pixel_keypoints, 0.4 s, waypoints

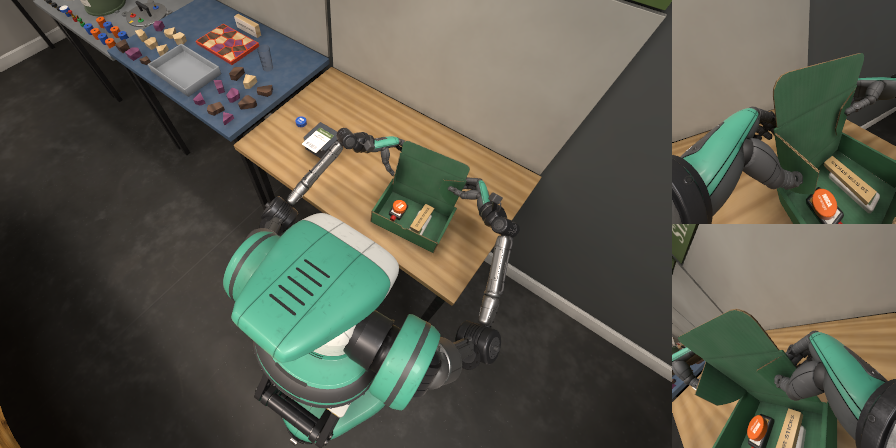R 385 -124 1122, -75 -22 62, 52 -78 35, 2, tips 14 37 123, 21 54 124, 5 54 123, -12 55 121, -28 54 109. L 225 -205 1171, 55 66 51, -75 66 -4, 70, tips 15 -4 124, 21 -88 126, 4 -88 125, -12 -89 122, -27 -91 109. Base. Camera 1124, -4 -48 -88

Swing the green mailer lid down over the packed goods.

R649462495611454500613449495t499522491i499488495m499491495r500496498l500499500 L547378502555430502571408502t504497500i500500500m500500500r500500500l500500500 B500500500
